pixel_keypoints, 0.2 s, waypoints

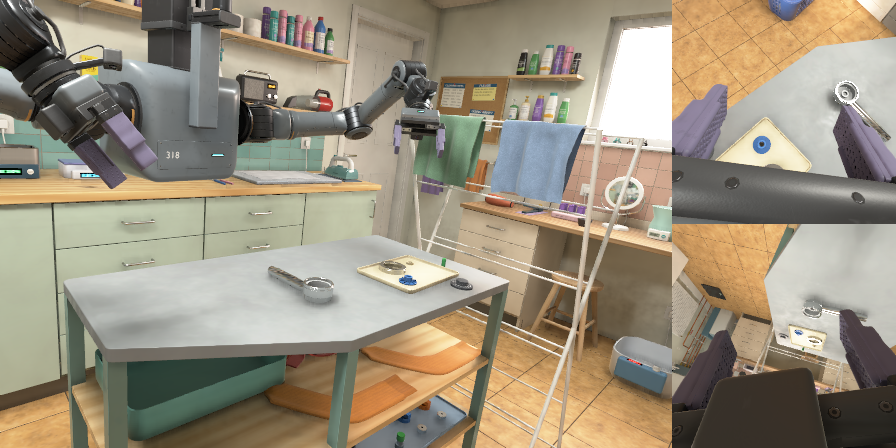R -298 -80 605, 52 77 37, -73 18 65, 94. L 202 -183 1029, -12 81 -57, -99 -10 7, 94. Base. Camera 380, 10 -97 -23

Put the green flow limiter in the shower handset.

R229306499310399500277431500 L582338500558384500605390500 B502532454
